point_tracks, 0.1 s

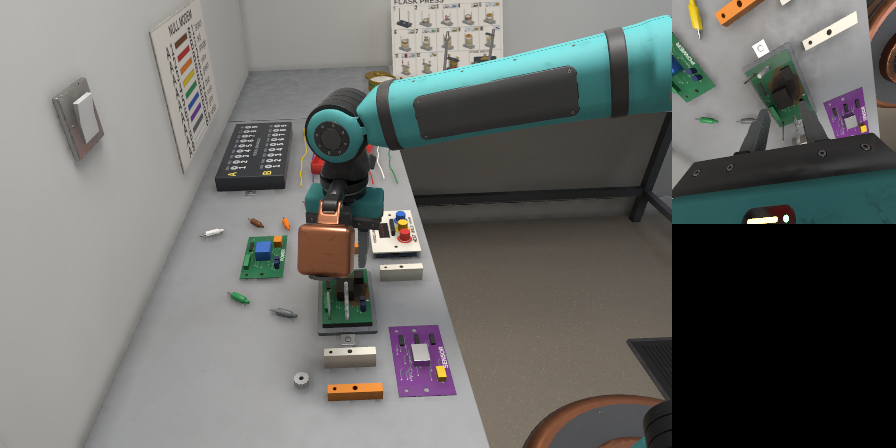R 17 53 767, 3 83 56, 98 9 -19, 41. Base. Camera 1372, -4 -83 -56
0: (343.5, 191.3, 0.700)
1: (326.8, 253.9, 0.773)
2: (364.1, 257.8, 0.761)
base: (0.000, 0.000, 0.000)

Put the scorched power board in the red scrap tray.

0: (342.9, 212.6, 0.720)
1: (326.2, 274.1, 0.788)
2: (363.3, 273.3, 0.786)
